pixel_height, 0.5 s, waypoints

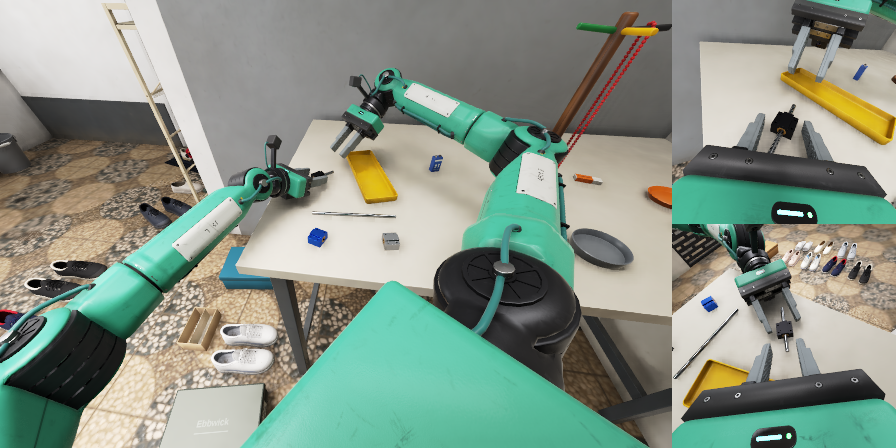R 10 330 647, -64 63 -43, -56 -1 83, 36. L -60 382 598, 59 34 73, 78 0 -63, 55. Camera 403, 0 69 73, 100 0 0

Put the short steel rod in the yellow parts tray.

R335155059500501500492 L313175022500501500490
